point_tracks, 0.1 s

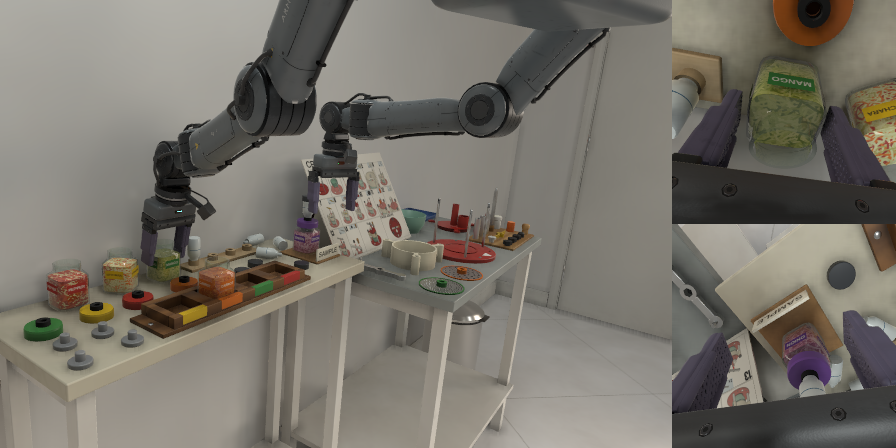R -9 -42 1224, -7 97 24, -84 7 -53, 94. L -358 63 1066, -24 91 35, -57 16 -81, 68. Base. Camera 1220, 7 -97 -24
0: (334.8, 155.1, 1.195)
1: (350.8, 204.1, 1.255)
2: (310.3, 206.6, 1.194)
10: (170.4, 200.0, 1.024)
11: (144.5, 257.6, 1.031)
12: (180.0, 248.9, 1.102)
base: (0.000, 0.000, 0.000)

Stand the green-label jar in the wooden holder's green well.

0: (334.8, 155.1, 1.195)
1: (350.8, 204.2, 1.255)
2: (310.3, 206.6, 1.194)
10: (170.1, 203.9, 1.027)
11: (144.2, 261.3, 1.033)
12: (179.6, 252.4, 1.104)
